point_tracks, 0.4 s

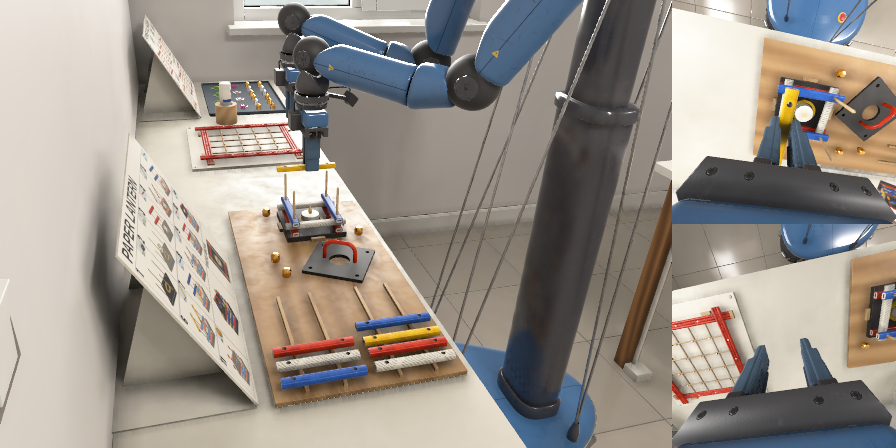R -101 -261 1438, -4 89 46, 26 45 -85, 45. L -53 -129 1257, -3 89 46, 26 45 -85, 15. Base. Camera 611, 3 -88 -47
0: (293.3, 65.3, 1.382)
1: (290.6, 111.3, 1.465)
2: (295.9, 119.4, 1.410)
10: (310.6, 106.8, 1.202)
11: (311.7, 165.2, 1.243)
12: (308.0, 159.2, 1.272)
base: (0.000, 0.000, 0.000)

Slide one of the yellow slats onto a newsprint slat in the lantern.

0: (293.3, 65.2, 1.382)
1: (290.6, 111.3, 1.465)
2: (295.9, 119.3, 1.409)
10: (310.4, 120.1, 1.214)
11: (311.2, 177.0, 1.257)
12: (308.2, 171.7, 1.282)
